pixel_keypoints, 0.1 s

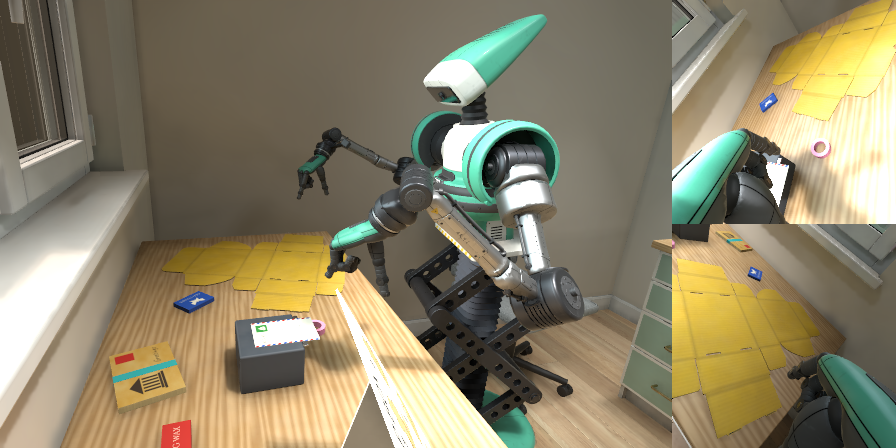R -80 -104 1431, 4 97 22, -78 17 -61, 72, tips 15 -12 123, 15 106 124, 6 44 74, -10 40 66, -21 39 60. L 35 104 750, -4 95 32, 84 20 -51, 72, tips 15 12 123, 15 -106 124, 6 -43 74, -10 -40 66, -21 -39 60. Base. Camera 495, 5 -95 -31

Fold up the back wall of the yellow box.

R465409492480459483458463491t500500500i500500500m500500501r500500500l500500500 L522490500538593502498574498t500500500i500500500m500500501r500500500l500500500 B500500500
